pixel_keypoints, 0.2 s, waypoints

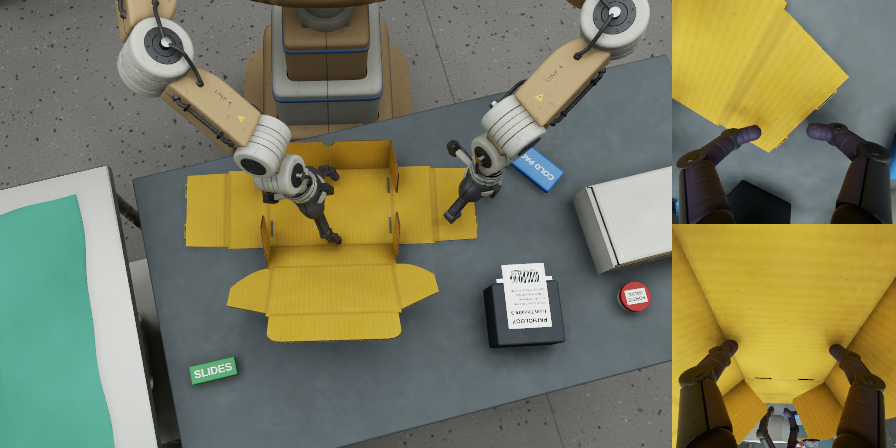R -2 -32 1308, 38 21 90, -3 -97 24, 108, tips 0 -63 147, 0 62 146. L 254 -35 1310, -3 38 93, 75 -61 27, 47, tips 0 32 130, 0 -32 131. Base. Camera 1280, 0 -24 -97

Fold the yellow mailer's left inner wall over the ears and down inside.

R473451508499517509497432506t500504501i500491502 L642434510641458510615491509t500500500i500499500 B500500500
